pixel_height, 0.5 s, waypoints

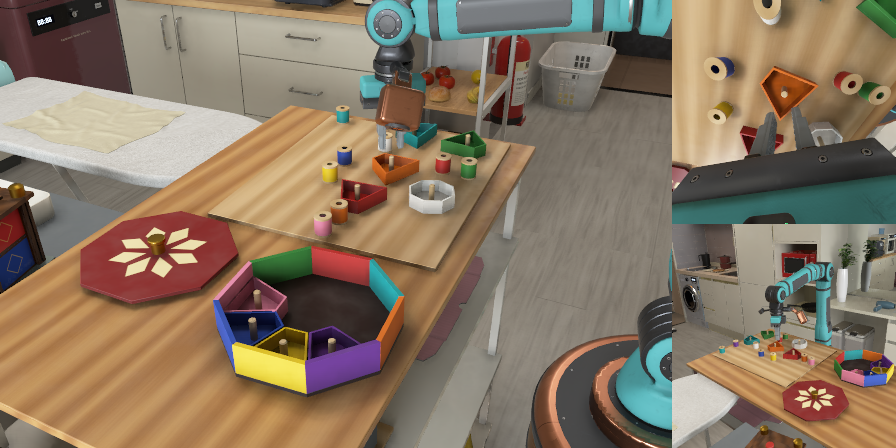R 91 495 1114, 0 100 -1, 100 0 10, 23. Base. Camera 579, -1 52 86, 100 2 0

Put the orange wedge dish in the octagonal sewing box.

R391150055501502499500 B500500500
